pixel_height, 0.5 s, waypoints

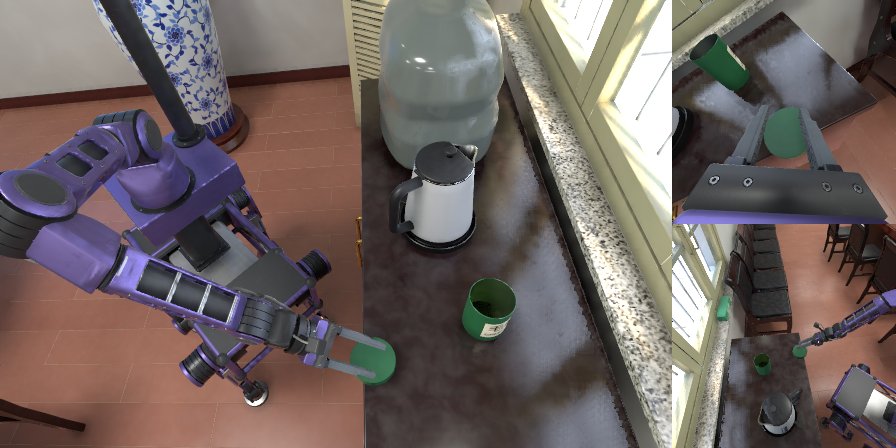R -27 770 244, 80 59 -11, -42 41 -81, 44. Camera 835, -10 80 59, 99 13 0

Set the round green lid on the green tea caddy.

R352358070549512461500
